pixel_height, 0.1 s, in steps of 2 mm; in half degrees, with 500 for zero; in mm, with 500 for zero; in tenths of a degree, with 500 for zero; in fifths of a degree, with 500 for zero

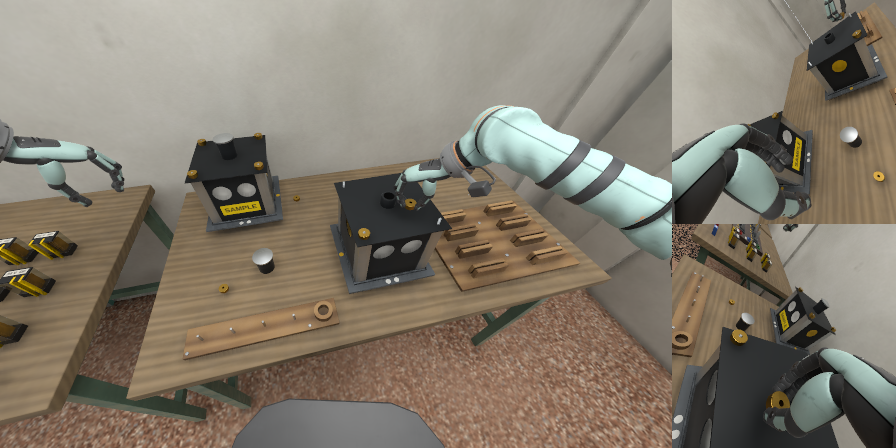R 159 354 382, 0 100 0, -88 0 48, 15, tips 12 25 104, 18 52 105, 3 54 105. L -410 272 323, 0 100 0, -60 0 -80, 36, tips 13 -15 105, 18 -63 106, 3 -64 105. Base. Head 2 42. Camera 1394, 0 74 67, 100 0 0

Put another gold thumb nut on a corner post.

R426204519499468500485t500514496i499493497m501493497 L100192561500500500501t500500500i500500500m500500500 B500500500 E501500
